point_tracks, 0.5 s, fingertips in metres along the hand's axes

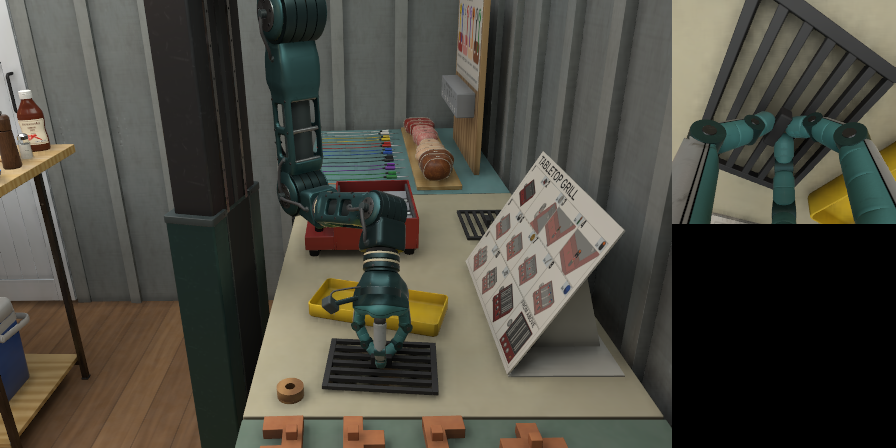R 77 221 1008, 3 92 39, 12 -39 91, 9, tips 0 -18 152, 9 5 149, -9 5 149. Base. Camera 627, -3 -92 -39
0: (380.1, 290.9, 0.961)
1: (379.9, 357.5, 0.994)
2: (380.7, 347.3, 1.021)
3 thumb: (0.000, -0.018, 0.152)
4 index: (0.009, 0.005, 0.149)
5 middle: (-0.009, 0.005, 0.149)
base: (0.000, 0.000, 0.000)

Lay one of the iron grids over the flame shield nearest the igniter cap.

0: (380.3, 285.6, 0.957)
1: (380.2, 351.0, 0.995)
2: (380.8, 344.2, 1.013)
3 thumb: (0.000, -0.001, 0.143)
4 index: (0.006, -0.004, 0.145)
5 middle: (-0.006, -0.004, 0.145)
